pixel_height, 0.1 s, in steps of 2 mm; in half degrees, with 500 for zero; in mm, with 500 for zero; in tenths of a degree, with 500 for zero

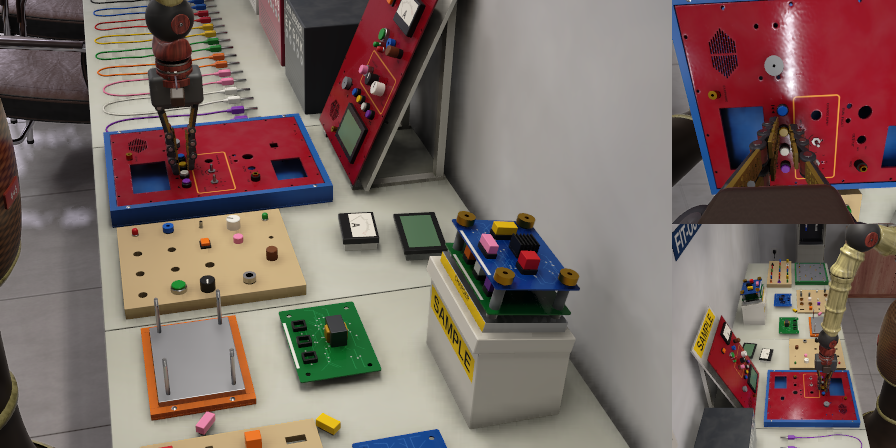R -278 870 1577, 0 100 0, 97 0 23, 15. Base. Camera 1744, 1 54 84, 100 -1 0

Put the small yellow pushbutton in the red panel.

R182158438500500500515 B500500500
